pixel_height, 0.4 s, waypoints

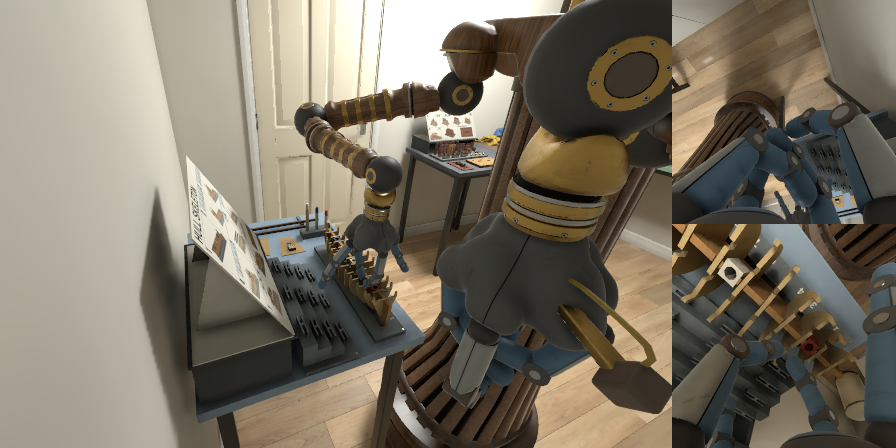R 96 528 669, -7 100 -2, 39 1 -92, 12, tips 0 -14 177, 128 0 172, 0 18 179, -117 0 177. L 161 289 211, 1 100 0, -73 1 -68, 4, tips 0 16 167, -25 0 113, -1 -7 177, 15 0 151. Base. Camera 645, 2 49 87, 100 -4 0

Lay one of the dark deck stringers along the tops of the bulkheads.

R365265131500505498499t500499501i516500488m500499500r473500483 L481373357500499500501t500501503i499500501m500499499r503500497 B500500500
